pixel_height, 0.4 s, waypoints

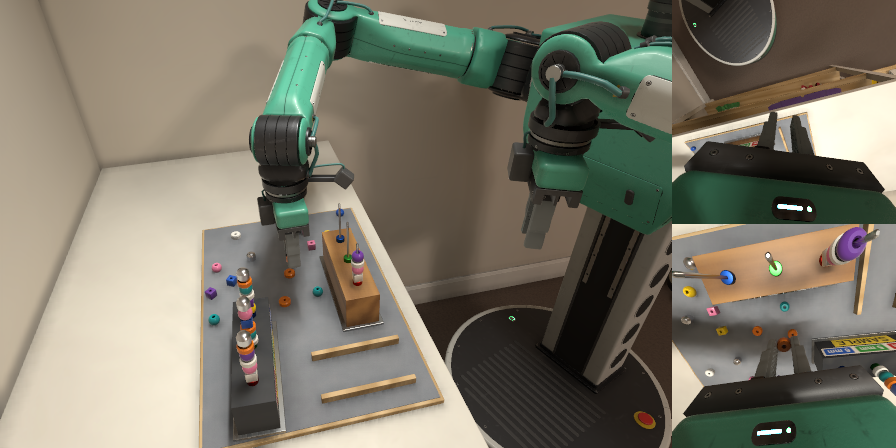R -88 483 605, -1 100 -1, 24 0 -97, 21. L 238 347 469, -1 100 0, -22 0 -98, 20. Camera 587, -2 57 82, 100 3 0

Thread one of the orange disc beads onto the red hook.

R336228176500500499495 L532231240500500500500
